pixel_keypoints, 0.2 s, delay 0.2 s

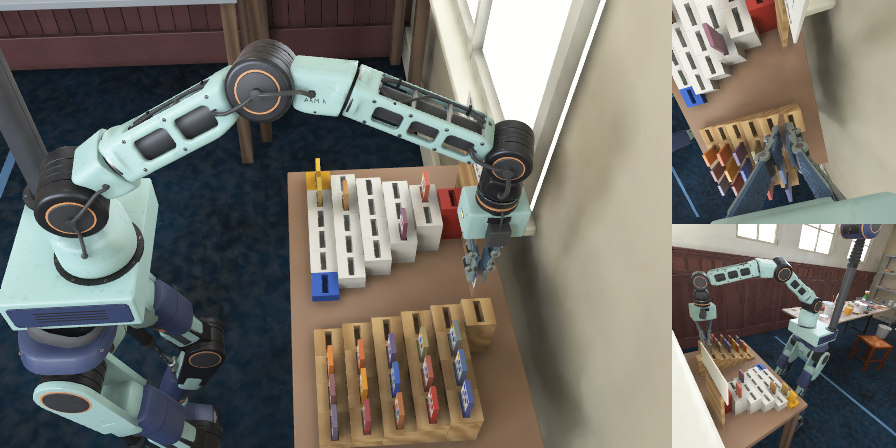R 240 77 1166, 0 63 77, 100 -5 4, 8. Base. Camera 1153, 0 -63 -78

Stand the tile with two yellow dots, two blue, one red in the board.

R604449546590517543602516542 B500500500
